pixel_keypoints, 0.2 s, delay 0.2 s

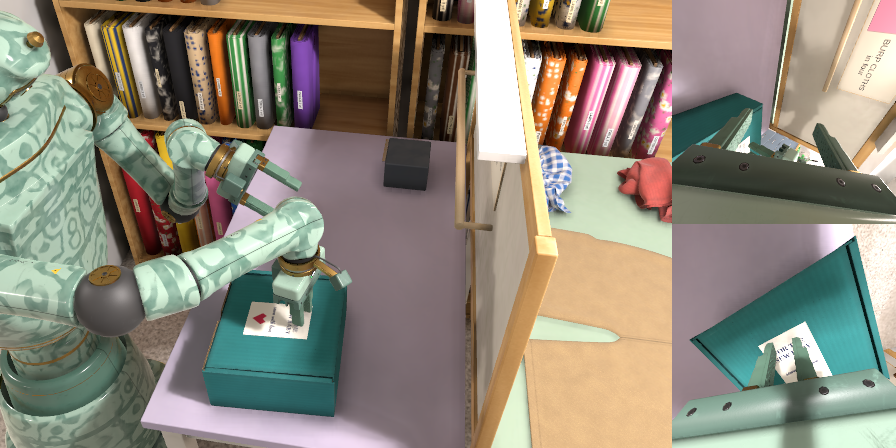R -60 156 1053, 0 75 66, -38 61 -70, 24. L -97 -45 1128, 86 50 11, 43 -59 -68, 85. Base. Camera 944, 0 -75 -66

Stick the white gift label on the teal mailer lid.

R464558499468615502463646497 L416383531481408530455461535 B500500500
